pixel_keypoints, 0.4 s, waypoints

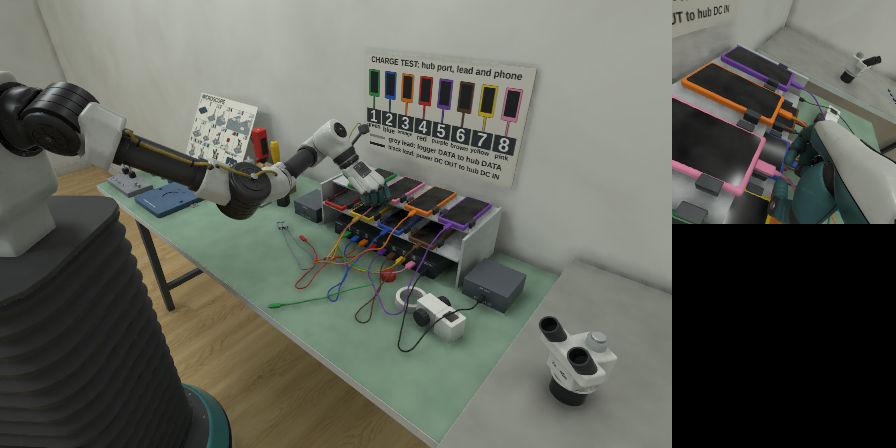R 112 -55 1111, 21 74 64, 69 35 -63, 9, tips 18 30 107, 18 64 108, 6 43 74, -10 41 64, -22 39 57. Base. Camera 1442, -4 -85 -52

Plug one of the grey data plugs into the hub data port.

R507412505506461510524469499t496480508i498520509m500500501r500499502l500500502 B500500500
